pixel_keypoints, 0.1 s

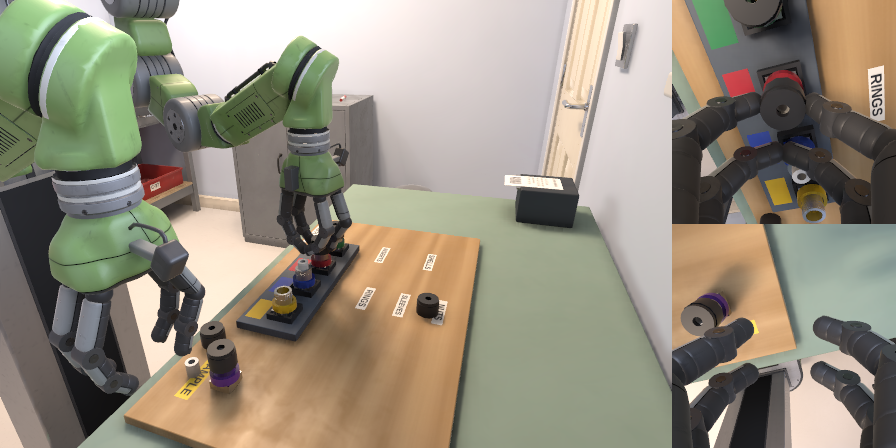R -180 121 396, 3 91 40, -56 35 -75, 40, tips 18 -28 147, 18 28 147, -18 28 147, -18 -28 146. L -35 31 662, 2 91 40, 81 22 -55, 25, tips 19 19 146, 18 -22 147, -18 -6 142, -18 5 142. Base. Camera 374, -2 -91 -40

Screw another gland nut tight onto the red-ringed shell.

R279519500334666496282717505t500500500i500500500m500500500r500500500 L470417511477533509470521510t500484494i499526490m500508497r500493497 B500500500
